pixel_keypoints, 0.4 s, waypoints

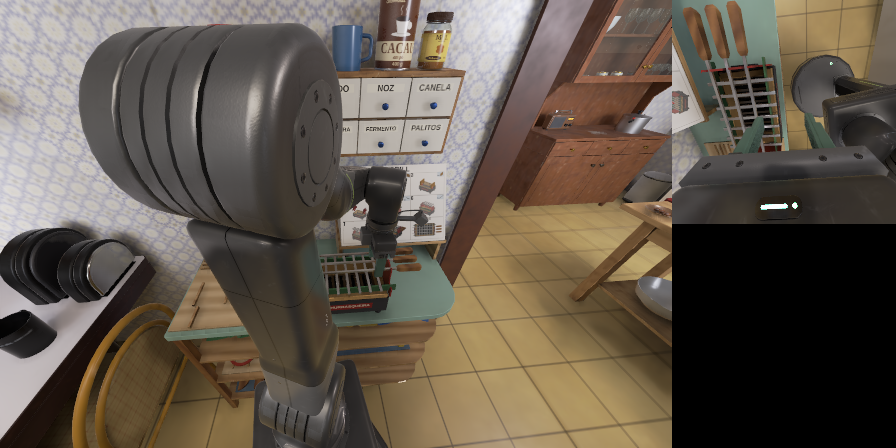R 104 101 602, 0 79 61, 8 61 -79, 58. Base. Camera 749, 0 -79 -61

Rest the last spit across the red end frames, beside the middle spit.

R544503502534538508542576493 B500500500
